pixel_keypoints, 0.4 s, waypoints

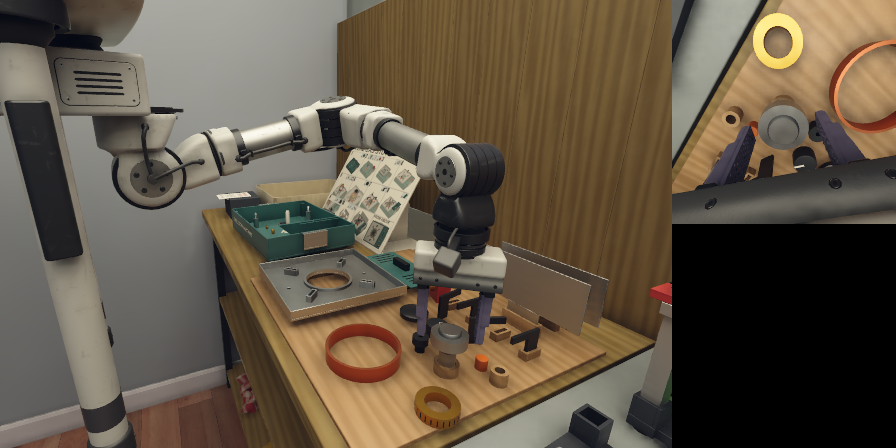R 160 148 512, -1 96 29, -97 -8 24, 66. Base. Camera 1217, 1 -96 -29

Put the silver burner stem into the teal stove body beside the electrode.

R620550507628671516594663498 B500500500
